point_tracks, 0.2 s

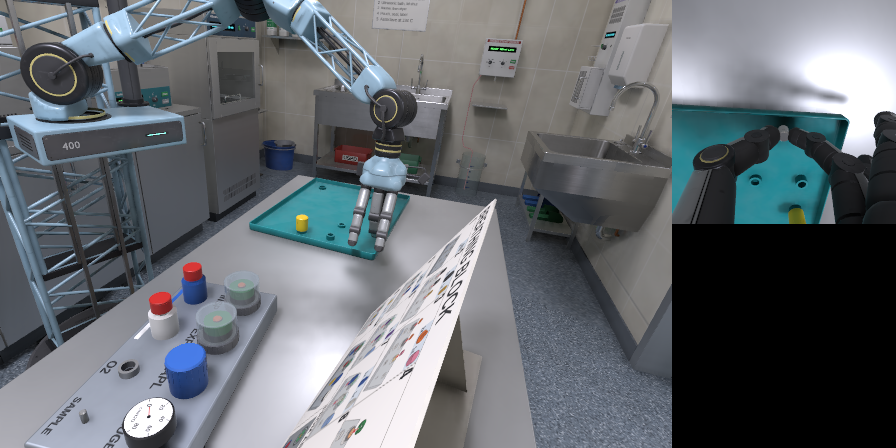R 99 8 912, -9 93 36, -32 32 -89, 8, tips 0 -17 175, 30 110 168, 0 14 177, -30 107 171. Base. Camera 439, 6 -90 -43
0: (382.7, 178.3, 0.868)
1: (377.2, 224.3, 0.924)
2: (374.6, 228.1, 0.899)
3: (0.000, -0.017, 0.175)
4: (0.030, 0.110, 0.168)
5: (0.000, 0.014, 0.177)
6: (-0.030, 0.107, 0.171)
base: (0.000, 0.000, 0.000)

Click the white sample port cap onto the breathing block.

0: (382.7, 160.7, 0.839)
1: (376.6, 209.8, 0.892)
2: (374.7, 212.2, 0.874)
3: (0.000, -0.005, 0.171)
4: (0.030, 0.103, 0.173)
5: (0.000, -0.004, 0.169)
6: (-0.030, 0.103, 0.173)
